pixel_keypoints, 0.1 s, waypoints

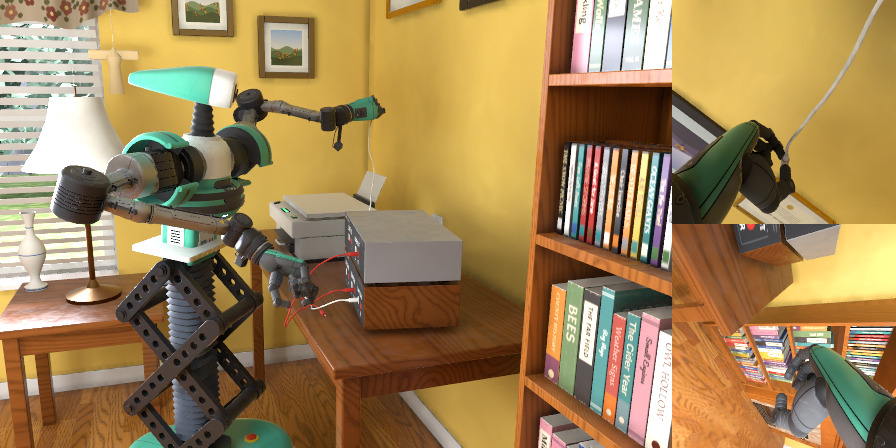R -83 182 1258, 22 86 -46, 94 -7 33, 12, tips 17 28 107, 17 66 108, 7 43 75, -10 40 66, -21 39 60. L 128 -406 2016, 27 -45 85, -96 -5 28, 1, tips 18 -34 106, 19 -57 108, 7 -45 63, -10 -43 56, -22 -42 51. Base. Camera 1380, 0 -98 -22

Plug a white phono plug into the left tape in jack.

R450551500455625501467623500t500500500i499500500m500500500r500500500l500500500 L528339500535324499538324501t501495498i501505498m500500501r501501501l501501501 B500500500
